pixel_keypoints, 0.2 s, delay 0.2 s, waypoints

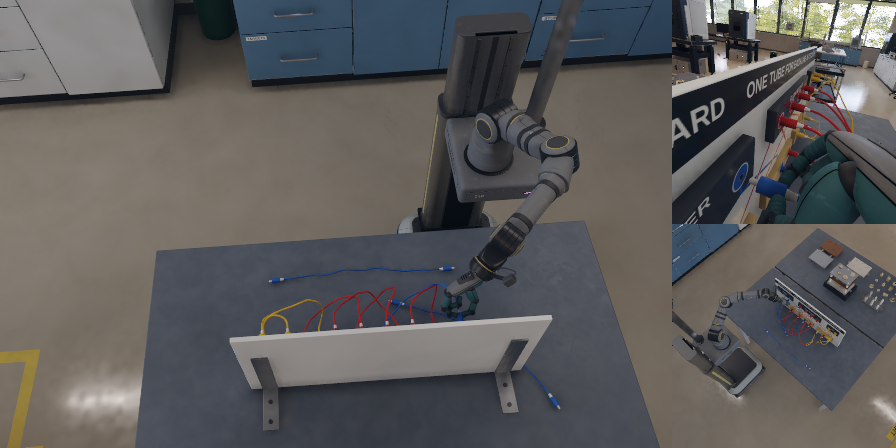R 286 219 1449, 4 93 35, -100 3 2, 3, tips 14 27 90, 16 48 91, 6 38 53. Base. Camera 1574, -3 -54 -84

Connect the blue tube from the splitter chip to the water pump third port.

R622572498624642498618641498t502515492i503486491m500500500 B500500500
